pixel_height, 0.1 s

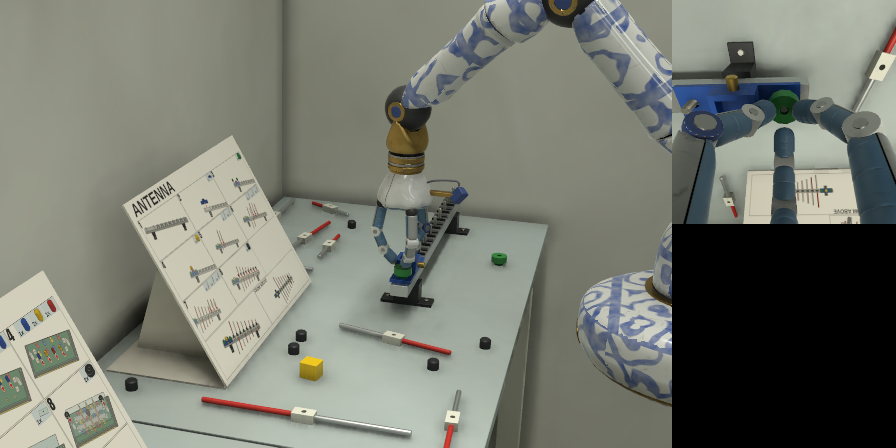R 123 609 1603, 1 100 0, -74 0 -68, 17, tips 0 -16 147, 14 8 147, -14 9 147. Base. Camera 713, 1 33 94, 100 -2 0

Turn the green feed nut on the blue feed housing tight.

R402254105500448500501i500500500m500500500 B500500500
